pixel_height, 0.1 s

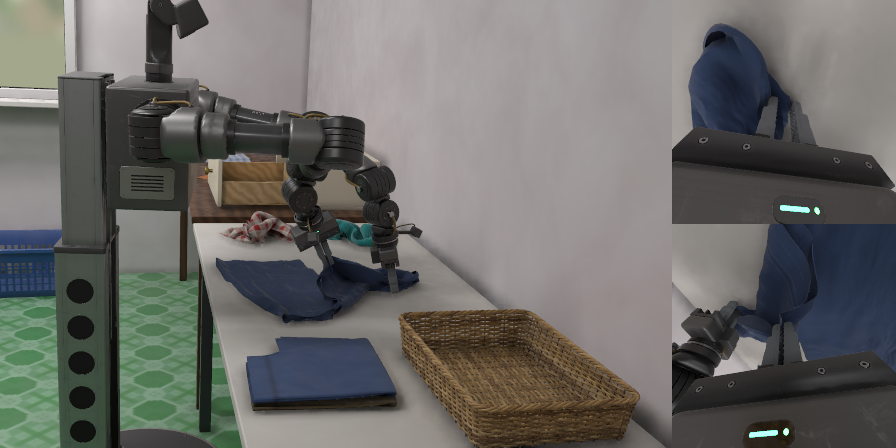R 13 563 1855, 37 87 34, -86 45 -22, 3. L 194 649 1940, 24 97 4, 0 4 -100, 19. Base. Camera 666, 1 24 97, 100 -6 0

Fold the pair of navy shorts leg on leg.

R327260103500500500501 L393286013499500501496 B500500500
